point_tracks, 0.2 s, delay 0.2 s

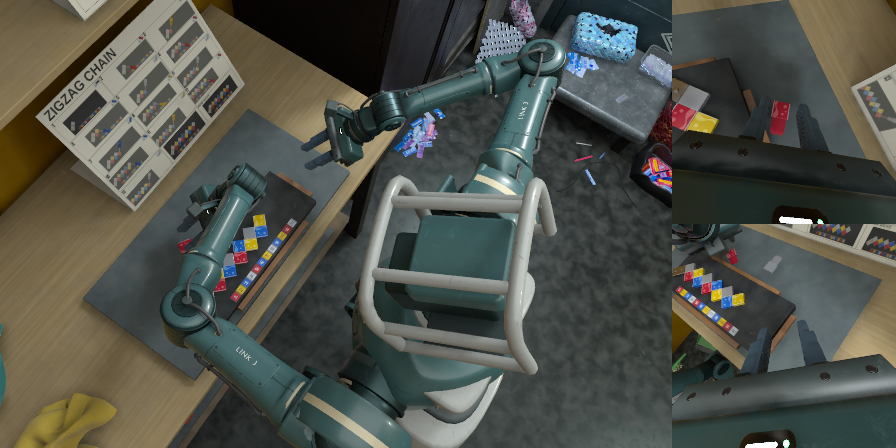R -57 -148 1245, -77 36 53, -19 -92 34, 35. L -317 28 1221, -69 52 51, -41 -86 31, 35. Base. Camera 1229, 6 -37 -93
0: (351.9, 130.4, 1.181)
1: (310.9, 166.1, 1.236)
2: (306.4, 144.0, 1.254)
10: (219.3, 206.1, 1.160)
11: (182.1, 225.0, 1.230)
12: (190.7, 247.2, 1.213)
base: (0.000, 0.000, 0.000)

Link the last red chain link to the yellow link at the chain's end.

10: (215.4, 212.1, 1.178)
11: (179.0, 230.3, 1.248)
12: (187.3, 252.3, 1.231)
